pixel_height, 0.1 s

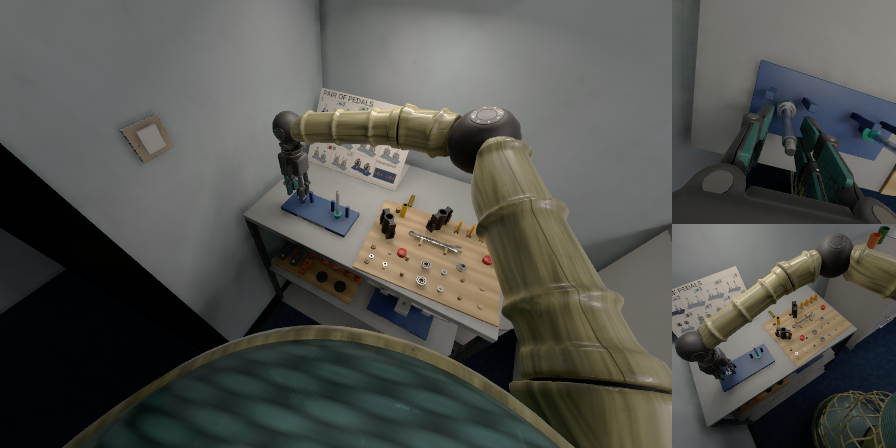R -132 588 653, 1 100 0, 87 0 -50, 38. Camera 683, 0 76 64, 100 0 0

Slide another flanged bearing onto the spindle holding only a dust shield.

R296178141500500500500
